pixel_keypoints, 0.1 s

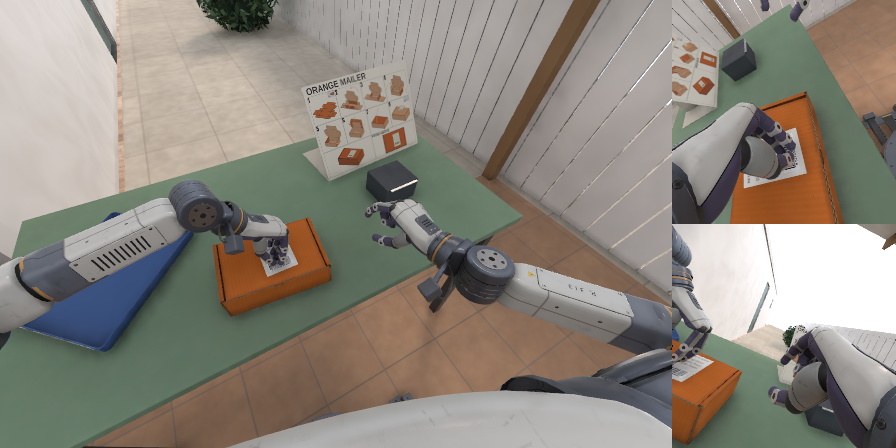R 80 3 570, -57 9 82, -30 -95 -11, 22, tips 15 21 124, 15 73 125, 7 44 75, -10 40 65, -22 39 59. L -135 81 616, 3 75 66, -80 42 -44, 0, tips 13 -38 124, 22 -52 126, 3 -51 125, -13 -50 121, -27 -53 109. Base. Head -13 50. Camera 1411, 0 -64 -77

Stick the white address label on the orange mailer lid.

R583492500538513500534489501t500500500i500500500m500500500r500500500l500500499 L430491501t501498500i500501499m501500500r500500500l500500500 B500500500
